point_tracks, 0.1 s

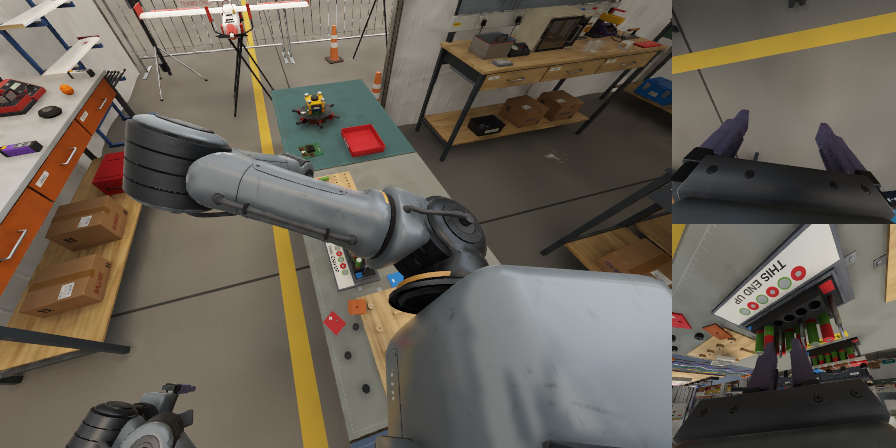R 27 41 711, 58 61 53, 24 -76 61, 22. L -375 455 531, 0 57 82, -8 82 -57, 94. Base. Head -85 55. Camera 716, 0 -57 -82
0: (320.0, 211.7, 0.647)
1: (342.0, 241.2, 0.698)
2: (344.9, 230.7, 0.724)
10: (140.7, 423.4, 0.432)
11: (164.5, 448.4, 0.498)
12: (187.7, 385.4, 0.563)
base: (0.000, 0.000, 0.000)
head: (-1.490, 0.964)

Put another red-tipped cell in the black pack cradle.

0: (323.5, 201.0, 0.665)
1: (340.5, 232.6, 0.720)
2: (343.0, 222.1, 0.751)
10: (141.0, 423.4, 0.432)
11: (164.7, 448.5, 0.498)
12: (187.9, 385.4, 0.563)
head: (-1.488, 0.964)
